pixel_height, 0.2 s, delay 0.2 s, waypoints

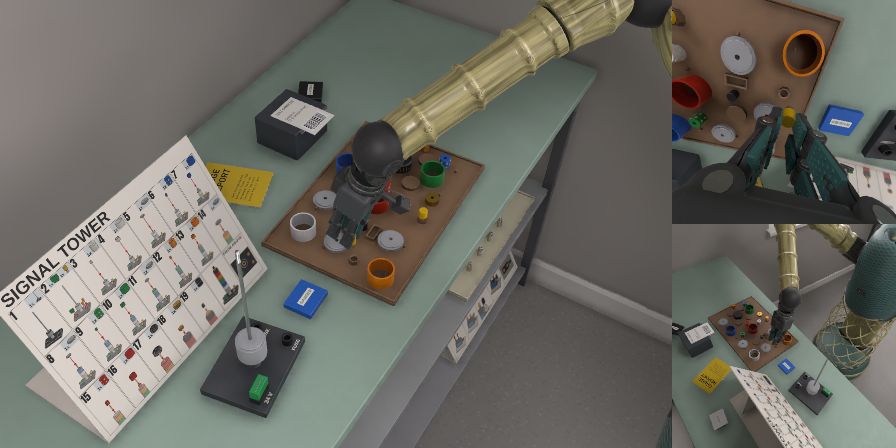R 13 1025 925, -22 97 13, -55 -1 -84, 16. Base. Camera 1122, 0 74 68, 100 0 0

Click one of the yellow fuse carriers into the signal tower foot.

R322251111500511499493 B501500500
